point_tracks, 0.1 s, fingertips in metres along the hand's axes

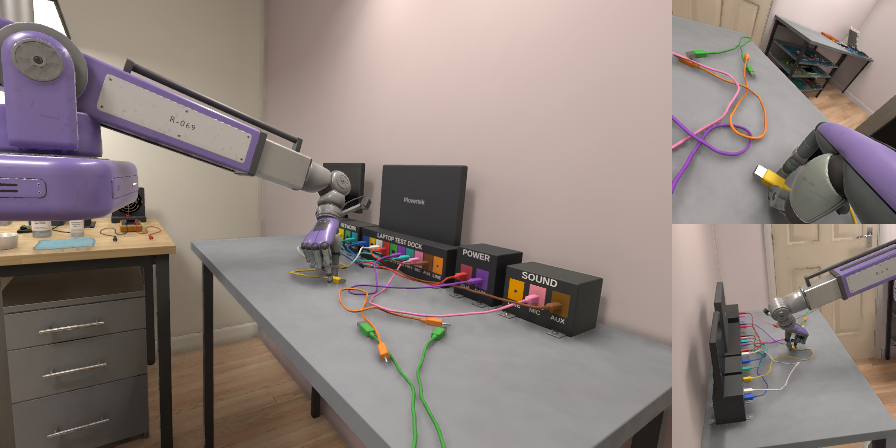R -9 119 812, 16 98 9, -45 15 -88, 0, tips 16 37 122, 16 60 122, 7 32 77, -8 29 69, -17 30 60. Base. Camera 248, 5 -99 -14
0: (322.1, 223.3, 0.801)
1: (332.8, 273.8, 0.821)
2: (328.8, 276.3, 0.803)
3 thumb: (0.016, 0.037, 0.122)
4 index: (0.016, 0.060, 0.122)
5 middle: (0.007, 0.032, 0.077)
6 ring: (-0.008, 0.029, 0.069)
7 little: (-0.017, 0.030, 0.060)
base: (0.000, 0.000, 0.000)

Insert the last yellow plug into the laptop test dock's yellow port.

0: (322.9, 215.2, 0.802)
1: (333.8, 265.8, 0.821)
2: (329.9, 268.1, 0.803)
3 thumb: (0.018, 0.061, 0.111)
4 index: (0.020, 0.038, 0.114)
5 middle: (0.007, 0.031, 0.073)
6 ring: (-0.008, 0.028, 0.065)
7 little: (-0.016, 0.031, 0.058)
